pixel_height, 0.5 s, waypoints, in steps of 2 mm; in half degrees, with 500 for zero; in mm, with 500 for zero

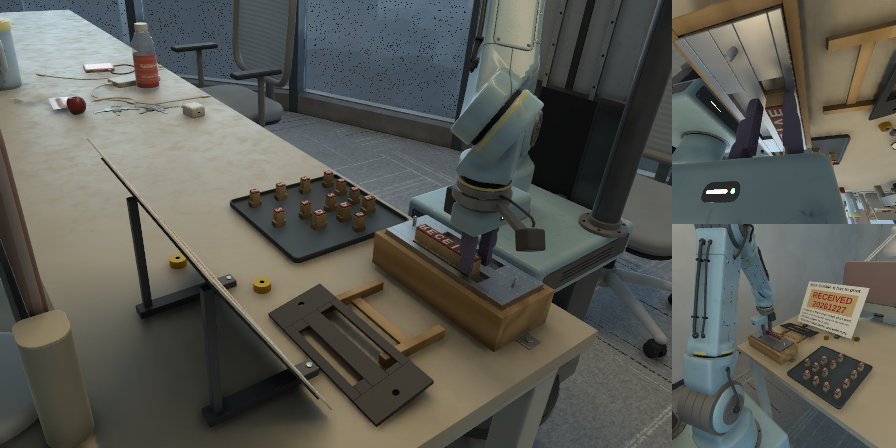R 190 380 591, 1 100 0, -81 1 -58, 25. Camera 1211, 2 49 87, 100 -5 0

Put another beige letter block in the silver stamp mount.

R468256420500500500502
